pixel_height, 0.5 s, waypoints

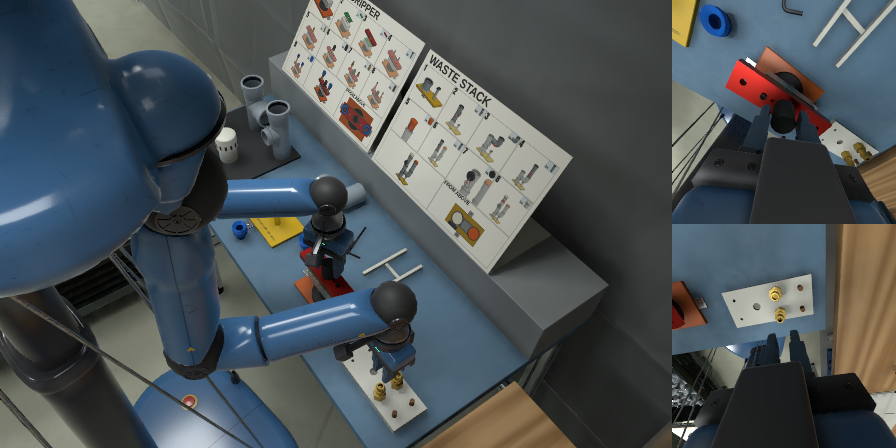R 89 1057 530, 0 100 0, 55 0 -83, 19. L -18 1079 785, 0 100 0, 86 1 -52, 39. Base. Camera 1204, 0 77 64, 100 0 0

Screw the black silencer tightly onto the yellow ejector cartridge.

L328265125500365499500 B500500500
